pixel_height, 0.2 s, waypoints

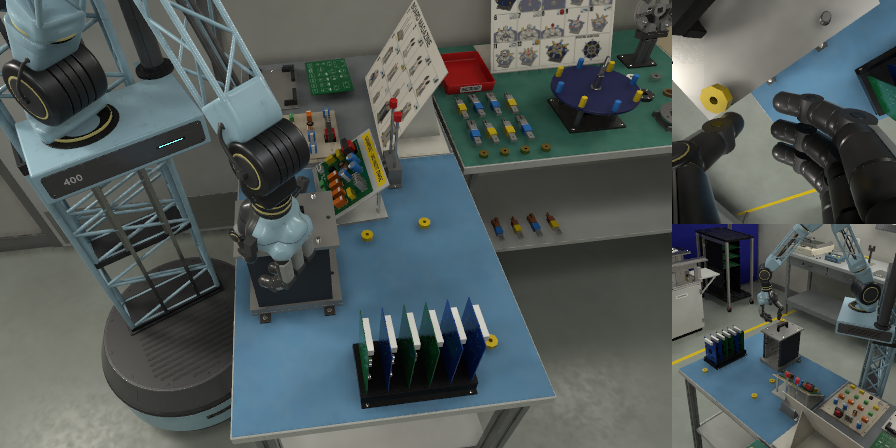R -134 699 520, -10 99 7, 85 13 -51, 29, tips 0 -56 176, 30 -2 169, 0 -4 168, -30 -2 169. Base. Camera 928, -3 75 66, 100 4 0

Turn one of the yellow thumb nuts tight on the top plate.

R270256230500500500508t500492500i500500501m500500500r500501501 B500500499
